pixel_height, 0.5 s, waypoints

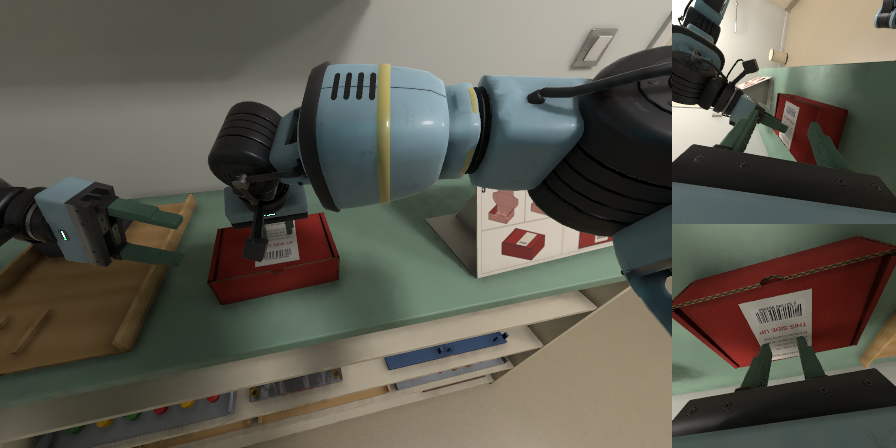R -112 288 320, -11 91 41, -97 -1 -26, 36. L -235 232 234, 93 37 5, -37 93 -2, 70. Base. Camera 380, 0 65 76, 100 0 0

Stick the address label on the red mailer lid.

R275230091500500500500 L171240147 B500500500
